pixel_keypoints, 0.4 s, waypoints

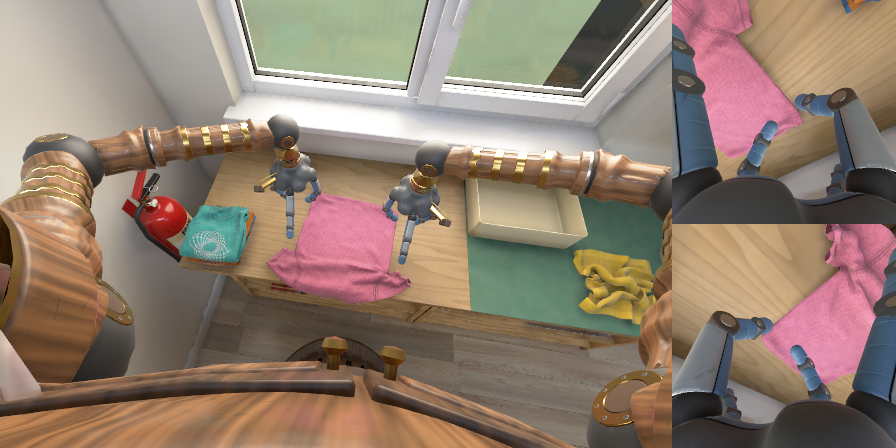R 212 -16 929, -3 47 88, -98 -18 6, 44, tips 0 -36 179, 145 0 158, 0 28 179, -146 0 157. L -118 -85 966, 3 48 88, -99 -9 9, 43, tips 0 35 179, 142 0 161, 0 -27 179, -146 0 157. Base. Camera 1781, 0 -47 -88

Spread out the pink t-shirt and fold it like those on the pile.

R576450513574485512558481511t500508500i500500500m500495499r500500500 L461416511458450510474452511t500491499i504500496m500502499r500499500 B500500500
